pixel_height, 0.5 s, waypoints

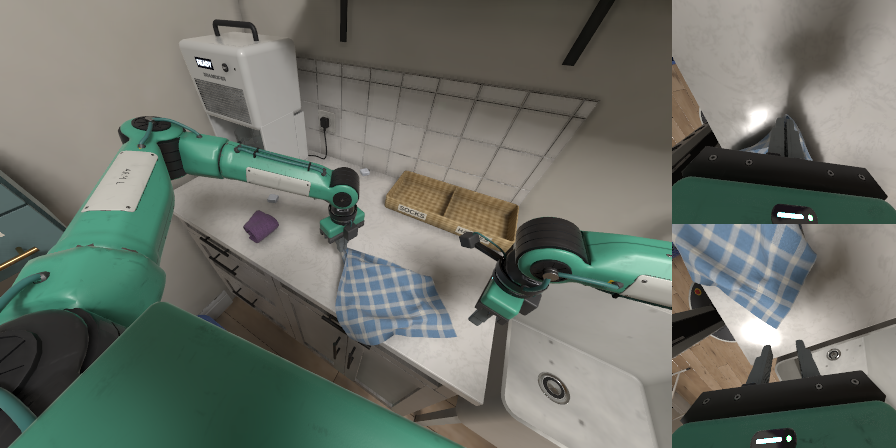R 296 465 196, 0 100 0, 69 0 73, 35. L 16 517 406, 0 100 1, 82 0 58, 2. Base. Head 22 46. Camera 577, 0 72 69, 100 0 0

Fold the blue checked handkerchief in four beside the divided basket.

R418293112500536501500 L339224061500521500498 B500500500 E499500
